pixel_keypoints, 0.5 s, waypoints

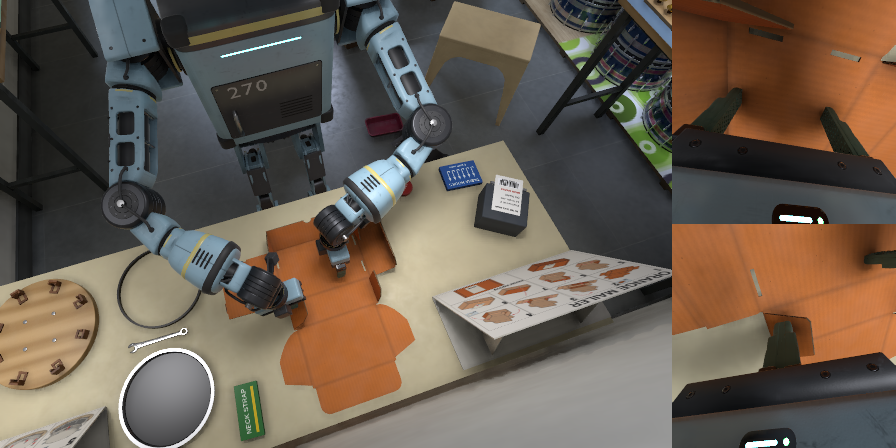R -110 202 991, 23 35 91, 92 -38 -9, 0. L -4 88 1077, 1 41 91, 30 87 -39, 100. Base. Camera 1873, -1 -41 -91

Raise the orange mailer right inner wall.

R395595497407613498416609500 L497525514504576514492522511 B500500500
